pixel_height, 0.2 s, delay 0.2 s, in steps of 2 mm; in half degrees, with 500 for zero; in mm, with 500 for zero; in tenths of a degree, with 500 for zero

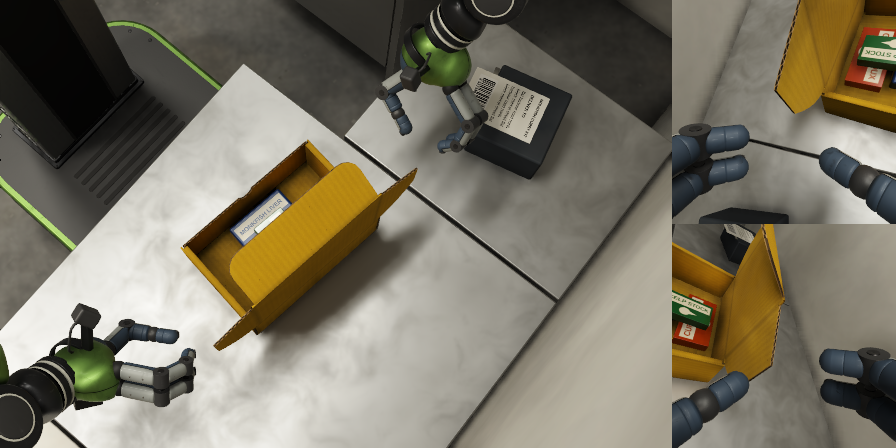R -168 1028 116, 89 38 25, 45 -68 -57, 46, tips 0 -32 130, 12 31 131, -12 31 130. L 122 1071 387, -4 73 -68, -82 36 44, 45, tips 0 32 129, 12 -31 131, -12 -31 131. Base. Camera 2030, 1 97 25, 100 -1 0

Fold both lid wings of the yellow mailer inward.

R195365481517540552499t500500500i500500500m500500500 L425141479500500500501t500500500i500499500m500499500 B500500500
